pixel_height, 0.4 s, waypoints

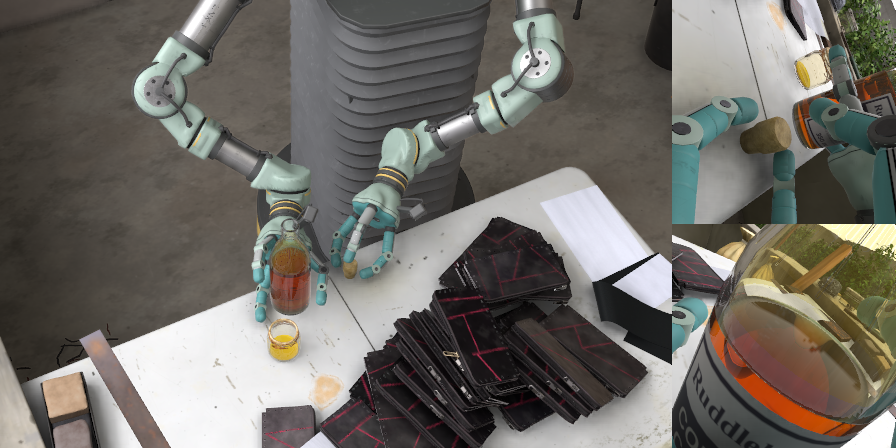R -46 1416 944, -3 0 -100, -100 0 3, 116, tips 0 -66 146, 57 33 147, -57 33 147. L 74 1455 1046, -42 26 -87, -11 -97 -23, 44, tips 0 30 149, 26 -15 148, -26 -15 148. Camera 1491, 3 79 61, 100 -3 0

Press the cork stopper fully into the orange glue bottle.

R279295075500500500501i500500500m500500500 L351260036500500500476t500485499i489507499m511507499
